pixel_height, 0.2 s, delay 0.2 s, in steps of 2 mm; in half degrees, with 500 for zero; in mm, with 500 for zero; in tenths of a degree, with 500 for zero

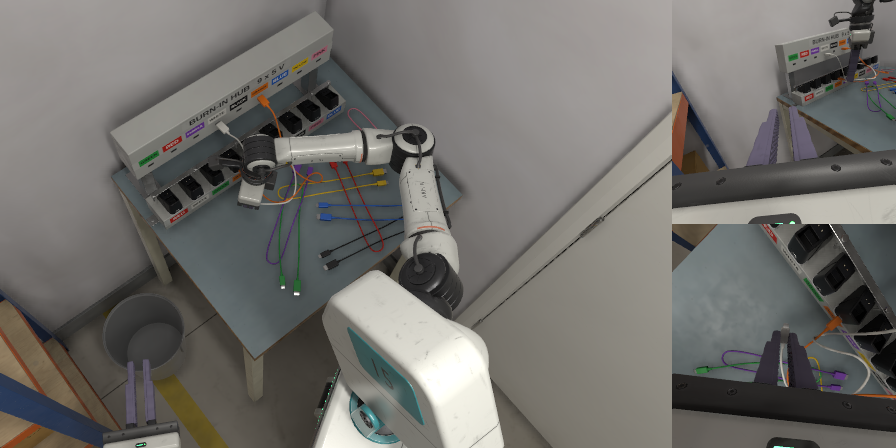R -54 1384 651, -9 99 8, 15 -6 99, 12. L -241 1288 242, -18 17 97, 98 3 18, 16. Base. Camera 2254, 10 91 40, 99 -10 0

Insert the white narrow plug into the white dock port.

R224204434498566508489 L138367483 B500500500
